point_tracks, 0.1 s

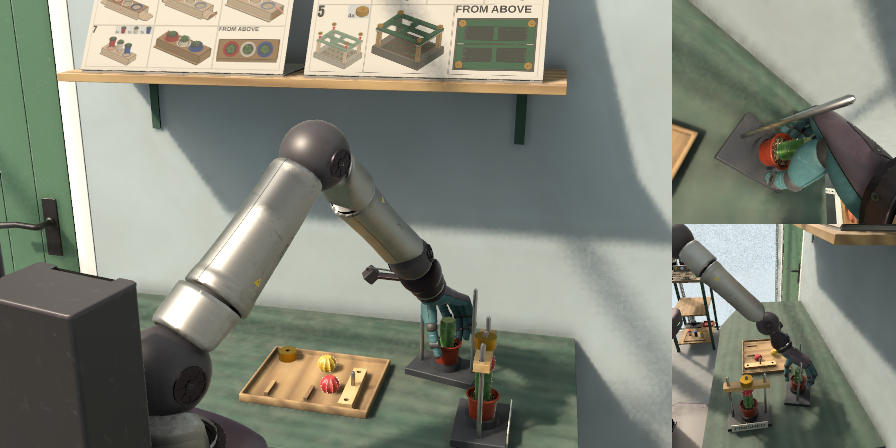R 210 228 1494, 19 96 20, 49 -27 83, 63, tips 15 8 125, 21 85 126, 4 85 126, -12 85 122, -27 85 110. Camera 739, -1 -95 -31
0: (434.7, 282.5, 1.470)
1: (436.4, 350.5, 1.460)
2: (452.7, 333.5, 1.528)
3: (0.015, 0.008, 0.125)
4: (0.021, 0.085, 0.126)
5: (0.004, 0.085, 0.126)
6: (-0.012, 0.085, 0.122)
7: (-0.027, 0.085, 0.110)

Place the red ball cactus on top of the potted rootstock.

0: (435.0, 279.0, 1.468)
1: (436.7, 347.0, 1.458)
2: (452.9, 330.2, 1.526)
3: (0.015, 0.009, 0.125)
6: (-0.012, 0.086, 0.122)
7: (-0.027, 0.088, 0.110)
